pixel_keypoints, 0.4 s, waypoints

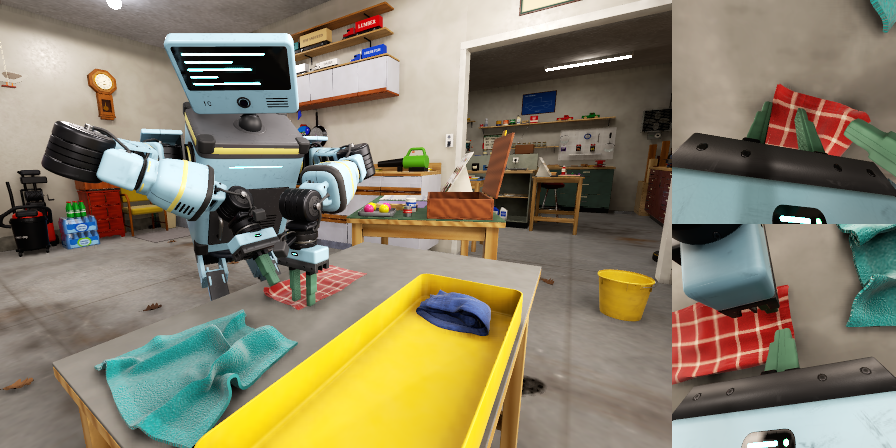R -147 130 743, 49 85 -19, -59 16 -79, 0. L -73 164 715, 0 98 19, -81 -11 58, 33. Base. Camera 302, -2 -98 -18

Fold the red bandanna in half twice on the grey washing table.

R414515500 L466532499460606497476614502 B500500500
